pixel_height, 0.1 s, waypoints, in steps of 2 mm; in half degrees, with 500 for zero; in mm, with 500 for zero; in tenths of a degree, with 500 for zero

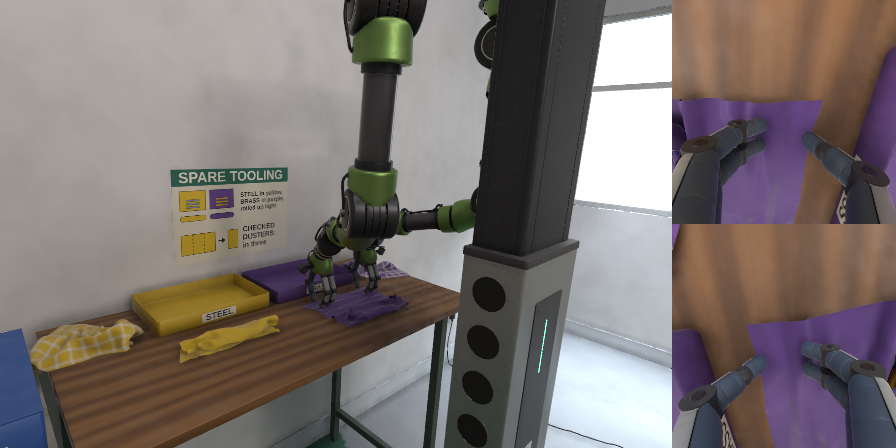R 110 479 1273, 0 100 0, 67 0 -75, 36, tips 0 -27 145, 12 26 146, -12 26 147. L -33 479 1145, 1 100 0, -67 0 74, 36, tips 0 27 145, 12 -26 146, -12 -26 147. Base. Camera 1344, 1 21 98, 100 -4 0

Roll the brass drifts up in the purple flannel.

R362287428500502500499t500501500i500499500m500500500 L318301428500500500501t500500500i500500500m500500500 B500500500
